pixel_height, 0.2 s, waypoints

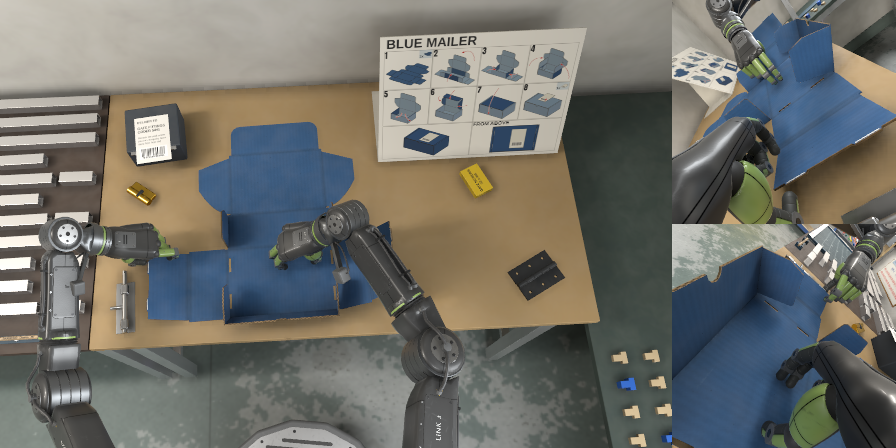R -84 1273 390, 0 100 1, -100 0 -8, 48, tips 16 13 124, 24 77 125, 6 75 125, -10 41 61, -21 40 55. L -386 1271 391, 18 98 3, -98 18 -12, 29, tips 16 -17 107, 16 -78 108, 6 -44 74, -10 -40 66, -21 -39 60. Base. Camera 1290, 0 94 35, 100 0 0

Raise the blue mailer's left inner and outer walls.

R299264000499500500498t499503500i500501500m500501501r500500501l500500501 L158259019500500500499t500500500i500500500m500500500r500500501l501500500 B500500500
